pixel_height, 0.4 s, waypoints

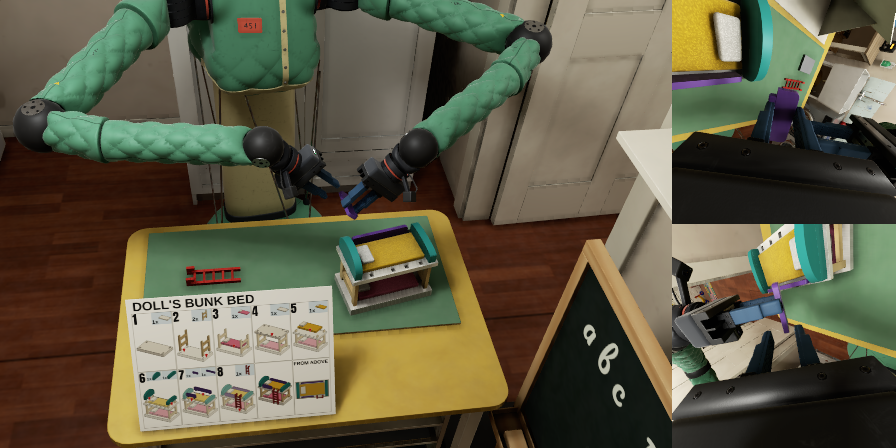R 25 1060 1163, 68 71 18, -68 71 -18, 30. L 81 1098 1146, -68 71 -18, -68 -71 -17, 27. Base. Camera 1360, 3 71 70, 100 -4 0

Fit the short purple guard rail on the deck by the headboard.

R341196264498500499500 L350205262500500500489 B500500500
